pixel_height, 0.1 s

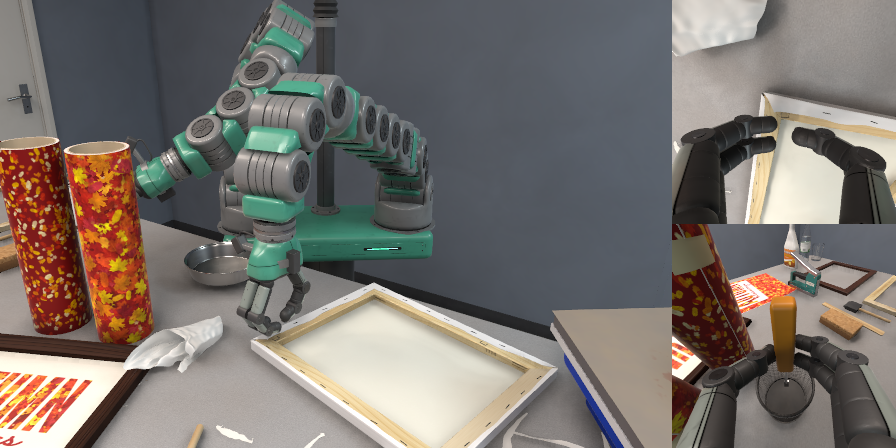R -428 322 884, -85 46 -26, -30 -3 95, 15, tips 0 -15 145, 12 17 146, -12 17 146. L -85 433 685, 0 100 0, 62 1 79, 14, tips 0 16 130, 12 -15 131, -12 -15 131. Camera 477, 0 36 93, 100 -1 0

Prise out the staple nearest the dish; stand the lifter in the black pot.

R098220135499500502485t500525487i500479491m500478490 L277324044500500500501t500500500i500500500m500499500
